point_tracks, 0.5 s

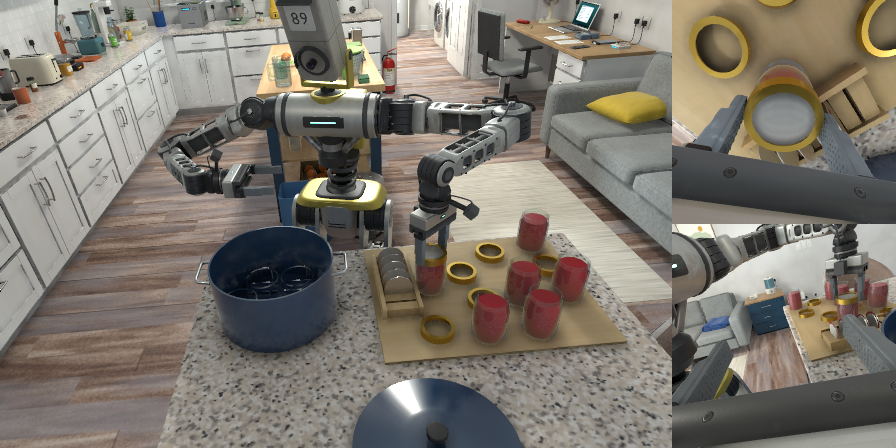R -164 -116 1220, 100 -2 -9, -7 53 -85, 110. L 221 66 1078, 6 85 52, -73 39 -56, 71. Base. Camera 1664, -7 -85 -53
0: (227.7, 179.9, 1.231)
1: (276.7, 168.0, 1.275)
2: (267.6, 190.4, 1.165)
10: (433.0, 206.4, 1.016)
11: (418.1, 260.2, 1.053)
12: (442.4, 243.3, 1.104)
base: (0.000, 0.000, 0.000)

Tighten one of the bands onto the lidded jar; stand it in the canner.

0: (227.8, 179.9, 1.231)
1: (276.8, 168.0, 1.275)
2: (267.6, 190.4, 1.165)
10: (433.2, 208.0, 1.019)
11: (413.0, 253.0, 1.085)
12: (448.4, 252.3, 1.079)
